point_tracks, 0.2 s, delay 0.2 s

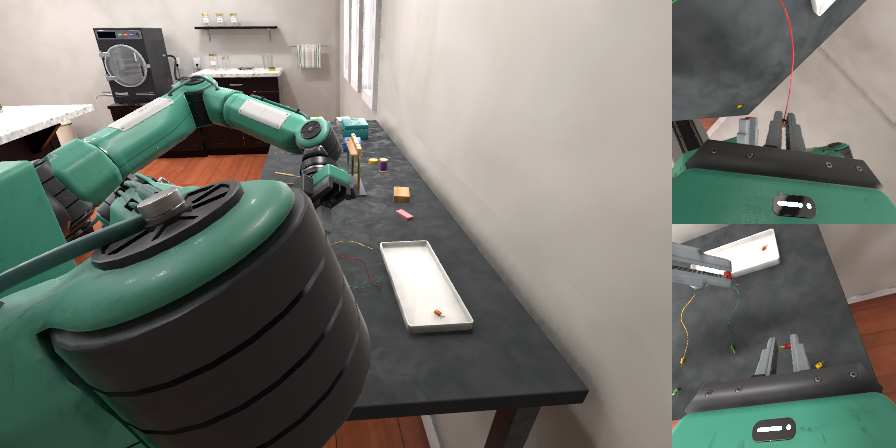R -114 110 539, 67 62 41, 3 53 -85, 20. L -25 34 564, 3 89 -46, 61 -38 -69, 7. Camera 436, -1 -88 -48
0: (195.1, 248.7, 0.490)
1: (262.4, 285.7, 0.556)
2: (258.5, 304.0, 0.522)
10: (318.5, 181.8, 0.620)
11: (324.0, 241.2, 0.555)
12: (314.3, 246.9, 0.573)

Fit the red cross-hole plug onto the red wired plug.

0: (189.9, 252.6, 0.483)
1: (264.5, 277.4, 0.553)
2: (266.4, 292.3, 0.520)
10: (318.6, 181.8, 0.619)
11: (322.8, 242.0, 0.557)
12: (315.6, 246.2, 0.571)
